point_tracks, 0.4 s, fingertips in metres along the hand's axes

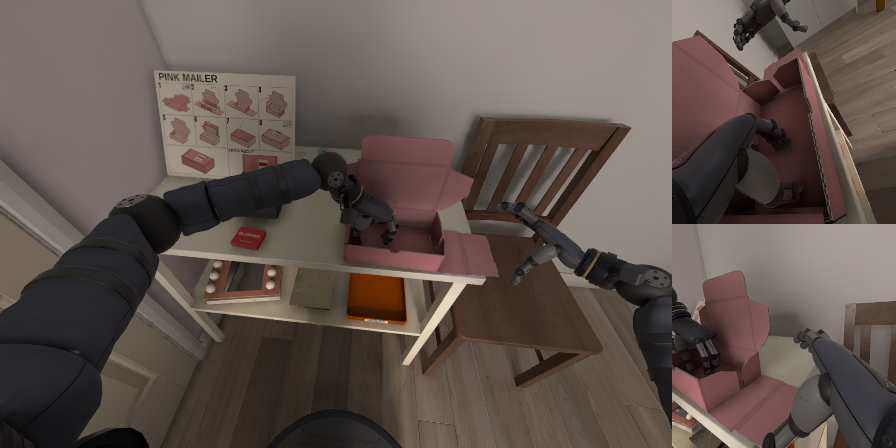R 362 44 577, -78 21 59, -5 -96 27, 96, tips 15 -37 107, 21 129 107, 4 130 108, -12 131 105, -31 125 84. L 89 36 633, -2 69 72, -99 11 -13, 50, tips 15 -15 124, 24 -79 126, 7 -79 125, -10 -41 66, -21 -39 59. Base. Head 6 47. Camera 1273, 0 -68 -73
0: (569.2, 232.6, 0.506)
1: (504.4, 269.3, 0.561)
2: (492.6, 217.9, 0.593)
3 thumb: (0.015, -0.037, 0.107)
4 index: (0.021, 0.129, 0.107)
5 middle: (0.004, 0.130, 0.108)
6 ring: (-0.012, 0.131, 0.105)
7 little: (-0.031, 0.125, 0.084)
10: (378.3, 200.6, 0.547)
11: (357.5, 239.4, 0.629)
12: (385.1, 236.2, 0.638)
13 thumb: (0.015, -0.015, 0.124)
14 index: (0.024, -0.079, 0.126)
15 middle: (0.007, -0.079, 0.125)
16 ring: (-0.010, -0.041, 0.066)
17 little: (-0.021, -0.039, 0.059)
base: (0.000, 0.000, 0.000)
head: (0.103, 0.820)

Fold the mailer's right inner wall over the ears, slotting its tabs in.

0: (582.7, 263.9, 0.518)
1: (518.8, 286.8, 0.616)
2: (506.3, 242.1, 0.599)
3 thumb: (0.015, -0.036, 0.107)
5 middle: (0.004, 0.130, 0.109)
6 ring: (-0.012, 0.130, 0.105)
7 little: (-0.031, 0.125, 0.083)
10: (377.5, 207.7, 0.562)
11: (357.0, 244.7, 0.644)
12: (384.1, 241.4, 0.653)
13 thumb: (0.015, -0.014, 0.124)
14 index: (0.023, -0.079, 0.126)
head: (0.102, 0.820)
